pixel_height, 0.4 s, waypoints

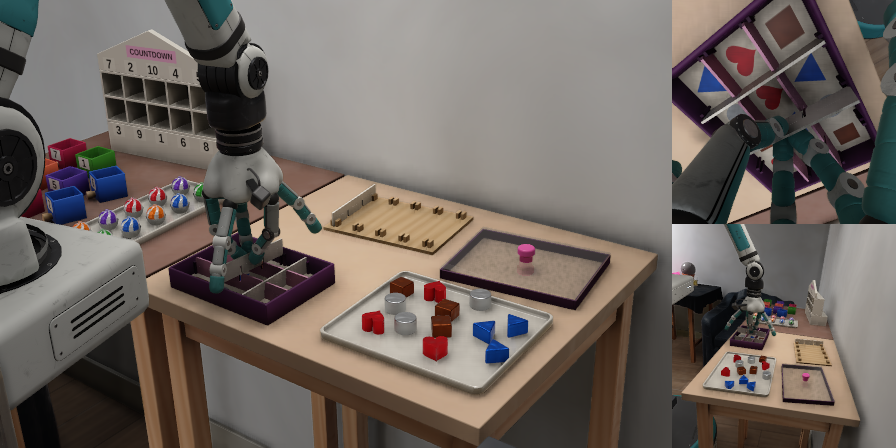R -139 562 1140, 0 100 0, -81 1 59, 2, tips 0 -8 147, 102 -33 138, 7 7 147, -6 7 149, -102 -33 138. Camera 613, -2 42 91, 100 4 0

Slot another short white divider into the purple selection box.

R248256042500501500498t500504498i500500500m496497497r505495496l500500500
